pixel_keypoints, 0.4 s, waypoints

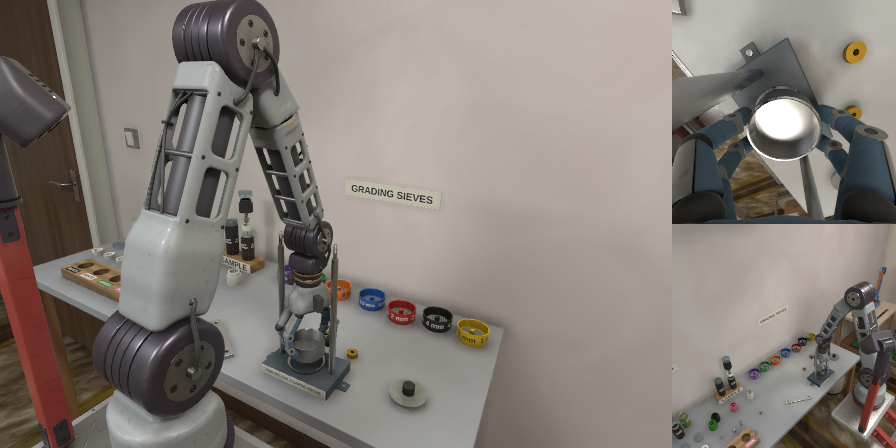R -63 262 849, -3 95 32, 84 -15 52, 68, tips 18 -42 146, 18 42 147, -18 41 146, -18 -40 147. Base. Camera 599, 3 -95 -32

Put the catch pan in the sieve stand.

R471607501456686506485671496t499510499i500487499m500488499r500512499 B500500500
